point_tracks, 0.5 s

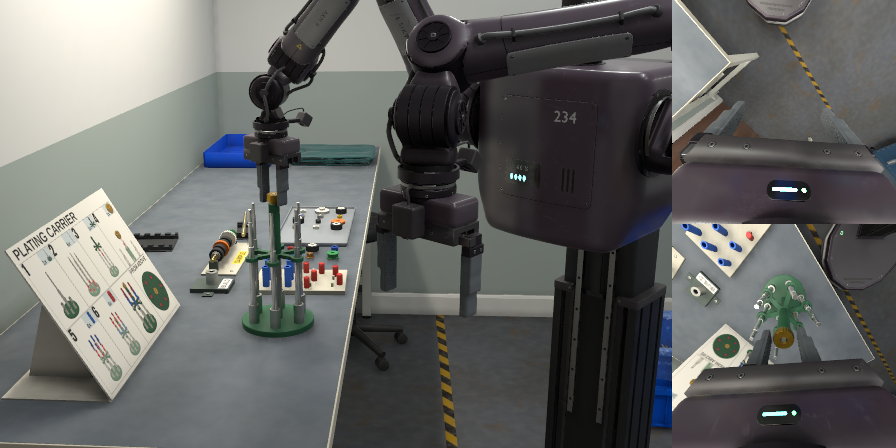R -123 -52 1578, 1 96 28, 76 17 -62, 37. L 107 80 948, 2 96 28, 70 19 -69, 110. Base. Camera 659, -1 -96 -28
0: (270.2, 135.7, 1.544)
1: (262.2, 194.2, 1.595)
2: (282.8, 198.6, 1.560)
10: (427.0, 192.1, 0.914)
11: (470.5, 305.4, 0.903)
12: (384.7, 277.9, 0.993)
base: (0.000, 0.000, 0.000)

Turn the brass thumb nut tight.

0: (270.4, 135.6, 1.545)
1: (257.9, 196.3, 1.579)
2: (286.6, 196.4, 1.577)
10: (427.0, 192.0, 0.915)
11: (470.2, 305.3, 0.903)
12: (384.5, 277.7, 0.993)
